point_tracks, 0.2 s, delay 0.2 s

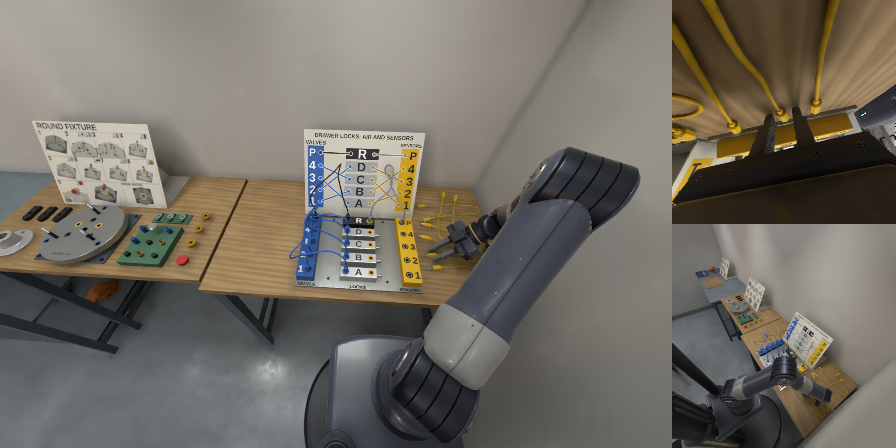R 321 97 751, -69 50 53, 8 77 -63, 26. Base. Camera 663, 0 -63 -78
0: (470.1, 235.3, 0.688)
1: (431.0, 246.7, 0.765)
2: (435.9, 258.7, 0.737)
base: (0.000, 0.000, 0.000)

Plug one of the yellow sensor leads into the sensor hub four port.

0: (470.1, 235.2, 0.688)
1: (432.4, 249.9, 0.758)
2: (434.5, 255.1, 0.745)
